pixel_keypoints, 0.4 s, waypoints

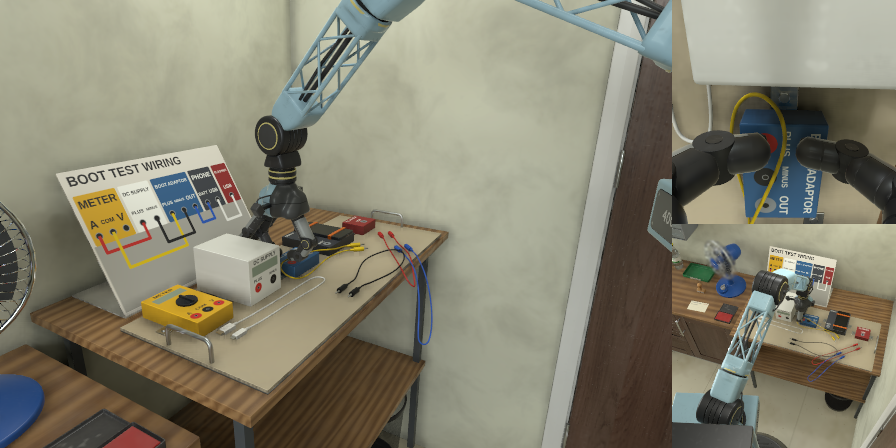R -116 75 1043, -1 94 34, -85 -19 49, 17, tips 0 -22 157, 30 121 160, 0 19 160, -30 121 160. Base. Camera 452, 0 -95 -32

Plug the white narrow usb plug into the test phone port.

R447480504455558504442553504t500500500i500504496m500500500r500504496 B500500500
